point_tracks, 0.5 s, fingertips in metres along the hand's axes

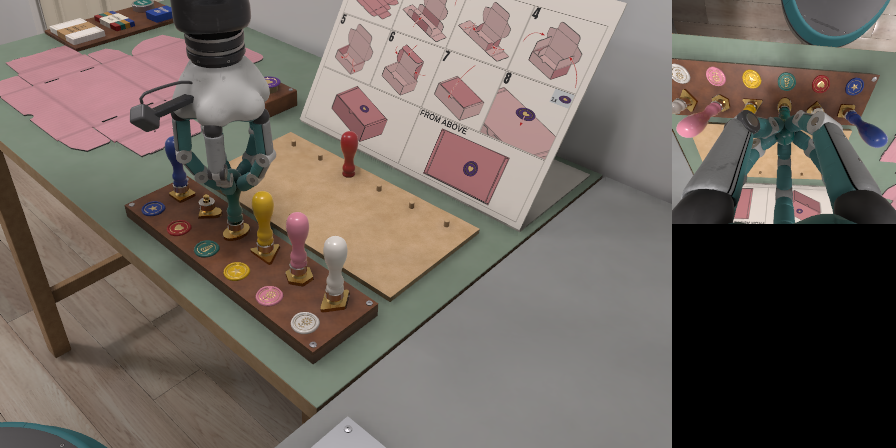R -123 -55 768, 0 79 61, 8 -61 79, 17, tips 0 -15 145, 15 -5 145, 10 14 146, -10 14 146, -15 -5 145. Camera 527, 1 -79 -61
0: (218.8, 81.2, 0.695)
1: (226.4, 184.6, 0.754)
2: (232.9, 167.1, 0.783)
3 thumb: (0.000, -0.015, 0.145)
4 index: (0.015, -0.005, 0.145)
5 middle: (0.010, 0.014, 0.146)
6 ring: (-0.010, 0.014, 0.146)
7 little: (-0.015, -0.005, 0.145)

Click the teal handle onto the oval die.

0: (219.1, 93.3, 0.703)
1: (225.2, 198.5, 0.756)
2: (234.4, 173.4, 0.797)
3 thumb: (0.000, 0.017, 0.120)
4 index: (-0.026, 0.010, 0.103)
5 middle: (-0.016, -0.022, 0.102)
6 ring: (0.016, -0.024, 0.102)
7 little: (0.026, 0.010, 0.103)
